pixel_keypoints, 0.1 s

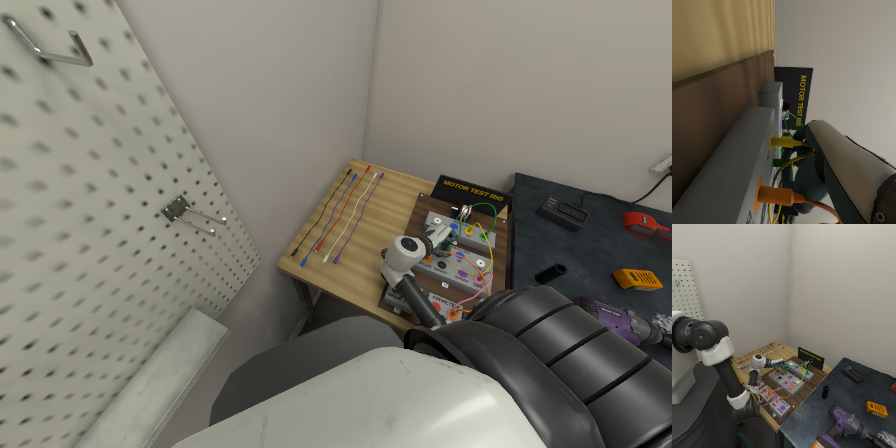R 355 74 697, 81 45 37, 31 -87 38, 0, tips 11 37 106, 19 55 108, 7 45 63, -10 43 56, -22 42 51. Base. Head -22 53. Camera 666, 0 -59 -81

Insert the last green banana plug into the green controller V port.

R586511505611540504612532505t509524483i505477482m500500500r500500499l500500500 B500500500
